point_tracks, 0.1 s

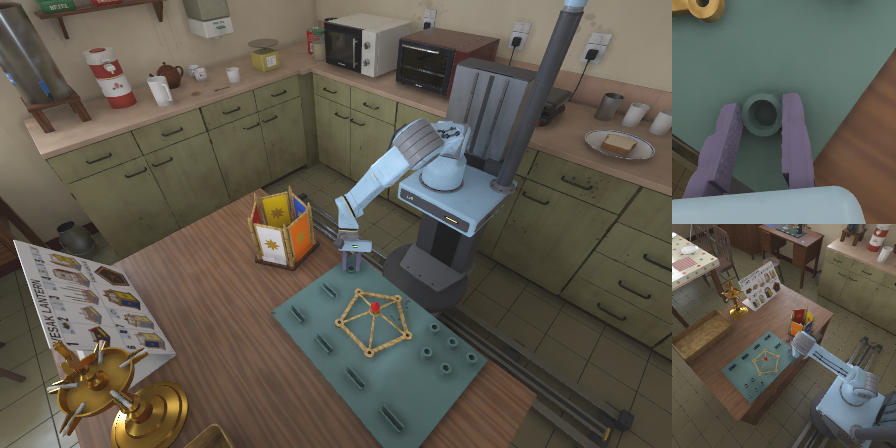R 34 138 1039, -4 100 6, -99 -5 10, 31. Base. Camera 843, -3 -73 -69
0: (347.2, 228.5, 1.031)
1: (353.4, 265.9, 1.037)
2: (337.7, 264.9, 1.042)
base: (0.000, 0.000, 0.000)

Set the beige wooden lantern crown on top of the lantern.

0: (344.5, 231.6, 1.022)
1: (345.7, 269.0, 1.028)
2: (339.6, 268.6, 1.030)
